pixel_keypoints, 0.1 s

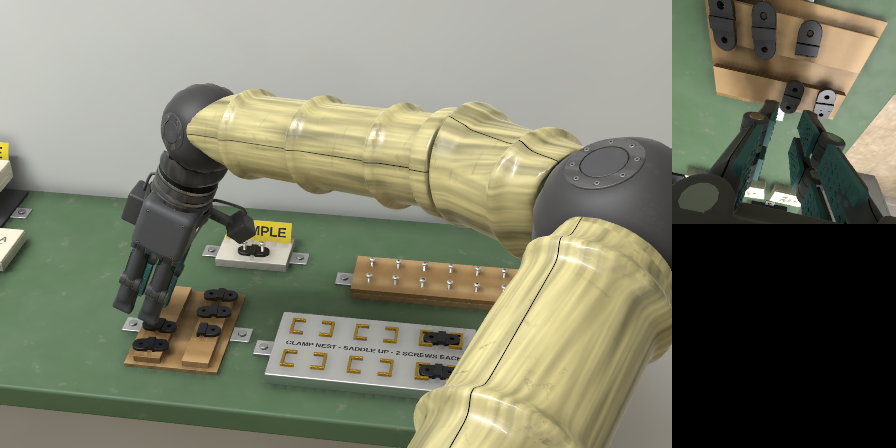R -211 77 1132, -36 74 56, -22 52 -83, 23. Camera 1533, 0 -84 -54

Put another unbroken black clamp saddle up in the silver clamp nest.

R339485501
